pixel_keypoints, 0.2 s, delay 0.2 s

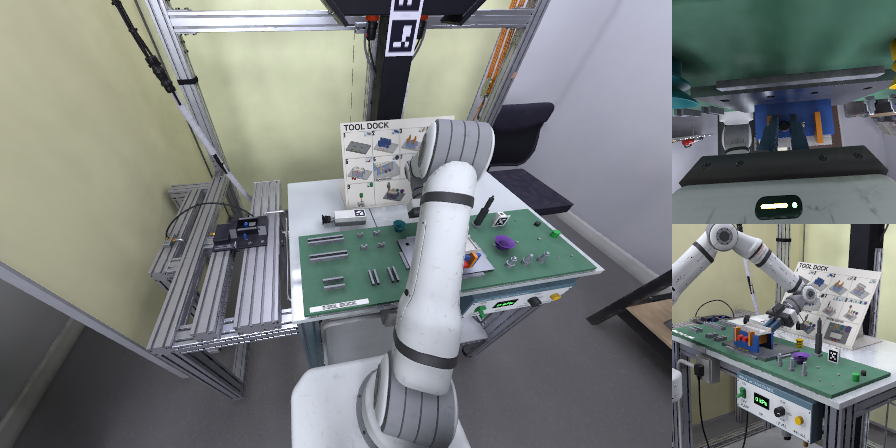R 293 41 680, 14 95 -26, 99 -11 12, 15. Camera 562, 0 -72 -70

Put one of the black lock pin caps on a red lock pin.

R589465497595521498602520496
